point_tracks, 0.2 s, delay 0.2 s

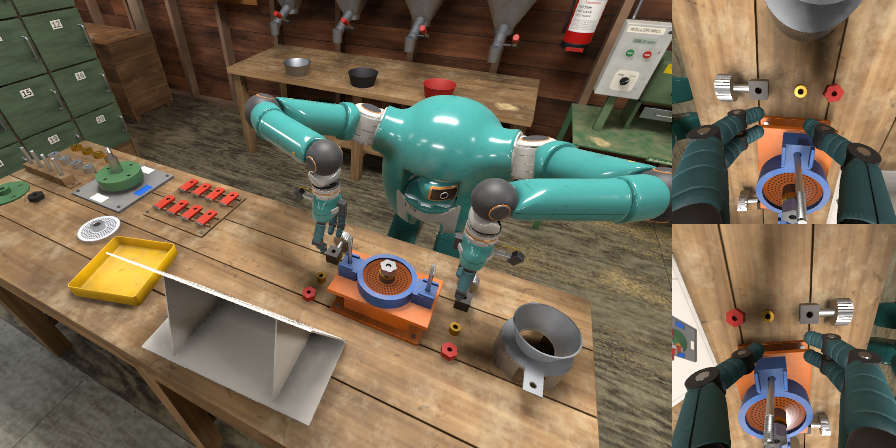R -17 37 858, 3 72 70, 44 -63 64, 43, tips 0 -31 145, 12 30 147, -12 30 146. L 271 129 751, 3 72 69, -44 63 -64, 43, tips 0 30 146, 12 -30 147, -12 -30 147. Base. Camera 726, -1 -76 -66
0: (326.0, 200.7, 0.774)
1: (322.2, 246.9, 0.838)
2: (333.9, 229.7, 0.878)
3: (0.000, -0.031, 0.145)
4: (0.012, 0.030, 0.147)
5: (-0.012, 0.030, 0.146)
10: (475.7, 244.9, 0.668)
11: (458.6, 294.2, 0.731)
12: (464.9, 272.5, 0.771)
13: (0.000, 0.030, 0.146)
14: (0.012, -0.030, 0.147)
15: (-0.012, -0.030, 0.147)
base: (0.000, 0.000, 0.000)

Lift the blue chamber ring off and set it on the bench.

0: (343.9, 208.8, 0.744)
1: (337.4, 257.6, 0.802)
2: (348.9, 240.1, 0.844)
3: (0.000, -0.032, 0.145)
4: (0.012, 0.030, 0.146)
10: (447.6, 239.9, 0.671)
11: (432.4, 291.4, 0.728)
12: (439.9, 270.6, 0.771)
14: (0.012, -0.030, 0.146)
